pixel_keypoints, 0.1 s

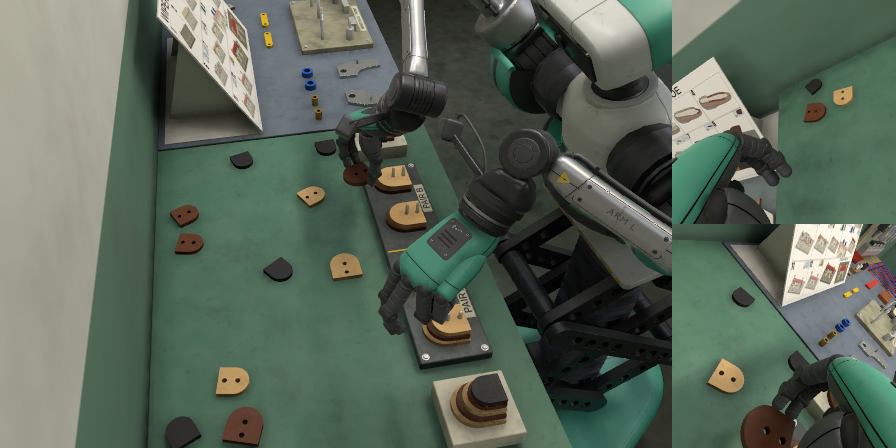R 41 -93 1042, 0 71 71, -52 -60 60, 44, tips 15 16 124, 24 74 125, 7 74 126, -10 41 60, -22 40 55. L 102 96 745, 2 71 71, 85 -38 35, 62, tips 15 -8 125, 23 -85 125, 6 -85 126, -10 -40 66, -21 -40 59. Camera 1624, -1 -70 -71

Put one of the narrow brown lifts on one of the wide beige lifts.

R554307521556409524546383518t500505500i500499500m500497499r500500500l501499501 L584516470610611466540637481t500500500i500499500m500500500l500501501
